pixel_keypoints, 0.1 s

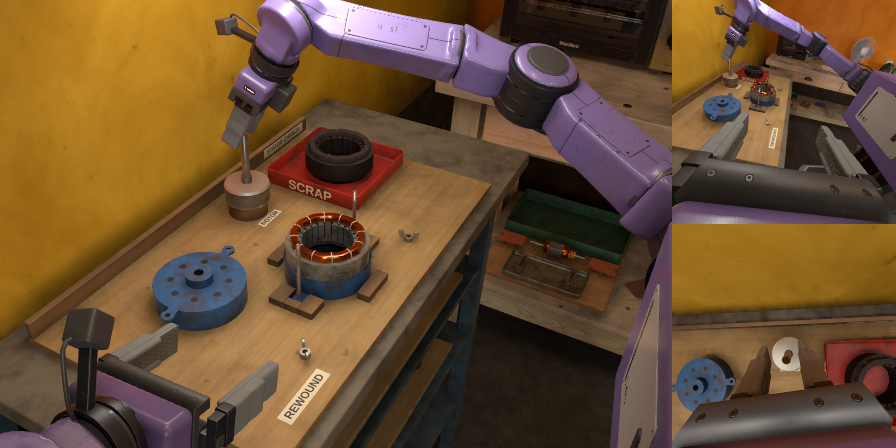R -146 -142 1091, -42 63 65, 38 -54 76, 39. L -106 119 622, 44 -27 86, 89 25 -38, 94. Camera 682, 2 -81 -58

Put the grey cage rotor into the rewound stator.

R433289512396390511413364511 L282810500
